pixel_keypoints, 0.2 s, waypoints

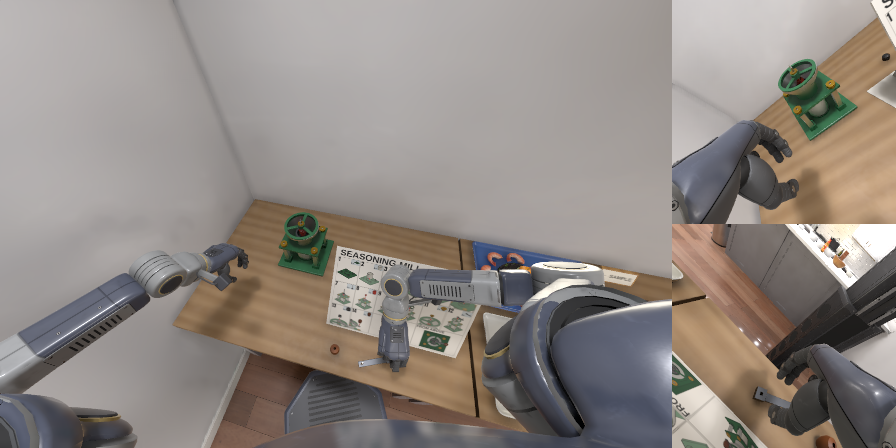R 164 357 639, 1 62 79, -2 79 -62, 36, tips 15 22 124, 23 72 125, 6 72 125, -10 40 66, -22 39 60. L -284 137 648, 1 61 79, -28 76 -59, 30, tips 15 -24 124, 24 -69 126, 6 -70 125, -10 -40 66, -21 -39 59. Base. Camera 816, 0 -62 -79

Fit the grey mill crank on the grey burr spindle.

R565683527553679522557711524t500500500i500500500m500500500r500500500l500500500 L384537500396583496407556504t500501500i499499500m500500500r500500500l500499499 B500500500
